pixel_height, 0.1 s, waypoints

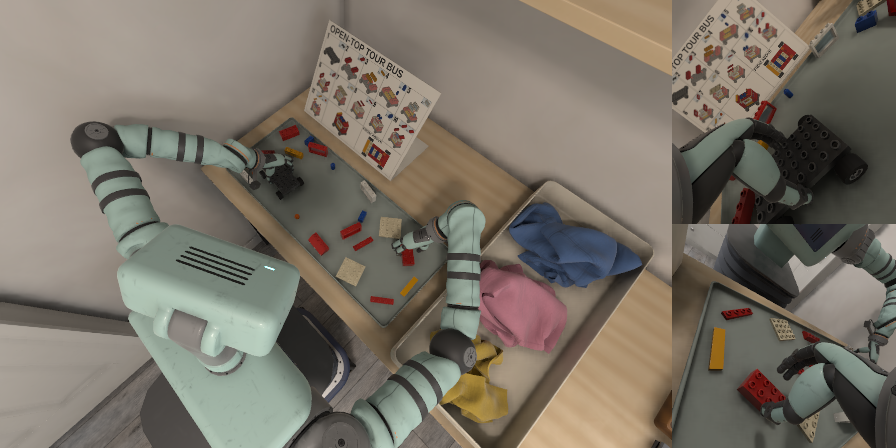R 167 846 273, 0 100 0, -100 0 -4, 41, tips 12 12 104, 20 66 105, 5 66 105. L -214 861 538, 0 100 0, -79 0 -61, 59, tips 13 -2 105, 20 -73 105, 6 -73 105. Base. Camera 897, -4 92 39, 100 4 0

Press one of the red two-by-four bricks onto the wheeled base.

R408250051500501501501t500500500i500500500m500500500 L280174036500500500486t500482500i499509500m500508499 B501500500
